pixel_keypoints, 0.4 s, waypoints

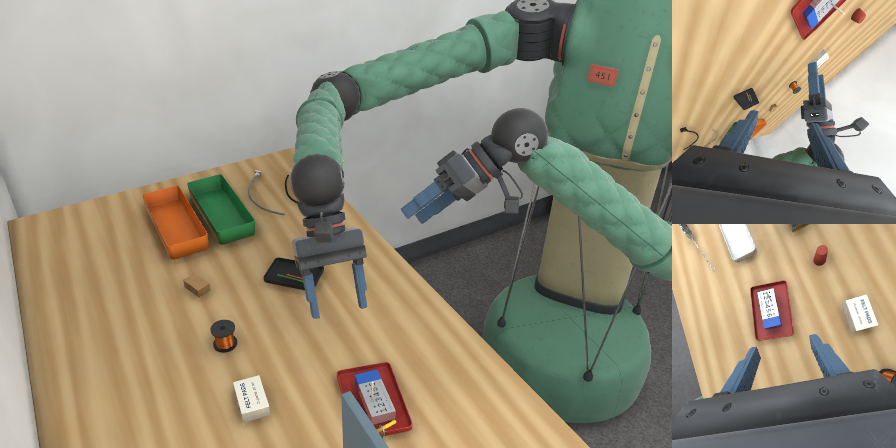R 4 134 1049, 16 98 9, -96 18 -20, 70. L 138 -19 1084, -76 59 28, -41 -10 -90, 70. Camera 839, -3 -82 -57

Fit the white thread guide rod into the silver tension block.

done
